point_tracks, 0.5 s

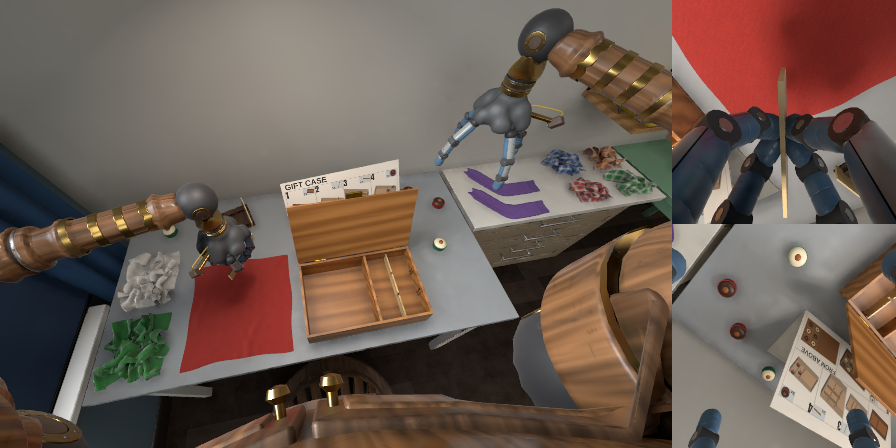R 387 -189 725, 0 56 83, -98 16 -11, 195, tips 0 -110 179, 109 0 179, 0 109 179, -109 0 179. L -295 109 796, 0 55 83, -89 38 -25, 3, tips 0 11 177, 12 -1 178, 1 -11 178, -11 1 177. Base. Camera 910, 0 -56 -83
0: (498.7, 114.4, 0.626)
1: (511.9, 148.8, 0.737)
2: (439.4, 159.1, 0.713)
3: (0.000, -0.110, 0.179)
4: (0.109, 0.000, 0.179)
5: (0.000, 0.109, 0.179)
6: (-0.109, 0.000, 0.179)
10: (223.1, 239.0, 0.697)
11: (233.3, 260.6, 0.794)
12: (240.7, 257.5, 0.799)
13: (0.000, 0.011, 0.177)
14: (0.012, -0.001, 0.178)
15: (0.001, -0.011, 0.178)
16: (-0.011, 0.001, 0.177)
base: (0.000, 0.000, 0.000)

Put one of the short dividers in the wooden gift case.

0: (498.7, 114.3, 0.626)
1: (512.0, 148.8, 0.737)
2: (439.4, 159.0, 0.713)
10: (238.7, 263.8, 0.658)
11: (247.6, 282.6, 0.756)
12: (254.7, 281.1, 0.758)
13: (0.001, -0.011, 0.163)
14: (-0.021, 0.008, 0.153)
15: (-0.003, 0.022, 0.152)
16: (0.017, -0.008, 0.157)
